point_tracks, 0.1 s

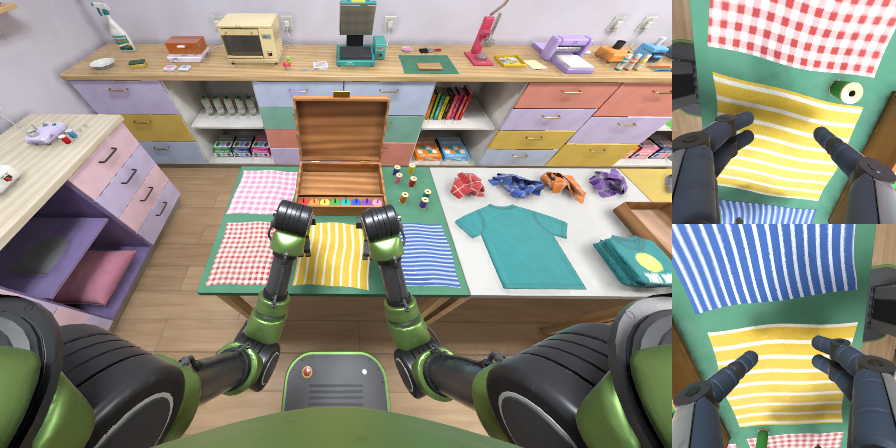R 103 67 748, 0 57 82, -5 82 -57, 58, tips 0 -37 145, 12 38 146, -12 38 146. L -100 58 752, 0 57 82, -6 -82 57, 65, tips 0 42 146, 12 -41 147, -12 -41 147. Base. Head 0 55. Camera 1533, 0 -57 -82
0: (371.6, 222.7, 0.649)
1: (366.5, 233.5, 0.770)
2: (367.1, 254.6, 0.725)
3: (0.000, -0.037, 0.145)
4: (0.012, 0.038, 0.146)
5: (-0.012, 0.038, 0.146)
10: (299.7, 219.0, 0.654)
11: (304.5, 229.7, 0.777)
12: (304.0, 252.3, 0.728)
13: (0.000, 0.042, 0.146)
14: (0.012, -0.041, 0.147)
15: (-0.012, -0.041, 0.147)
base: (0.000, 0.000, 0.000)
head: (-0.002, 0.961)

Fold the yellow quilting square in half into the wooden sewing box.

0: (370.8, 226.4, 0.664)
1: (365.9, 235.5, 0.787)
2: (366.5, 258.4, 0.738)
3: (0.000, -0.042, 0.145)
4: (0.012, 0.041, 0.147)
5: (-0.012, 0.041, 0.147)
10: (300.4, 222.7, 0.669)
11: (305.0, 232.5, 0.792)
12: (304.6, 254.9, 0.743)
head: (-0.002, 0.960)
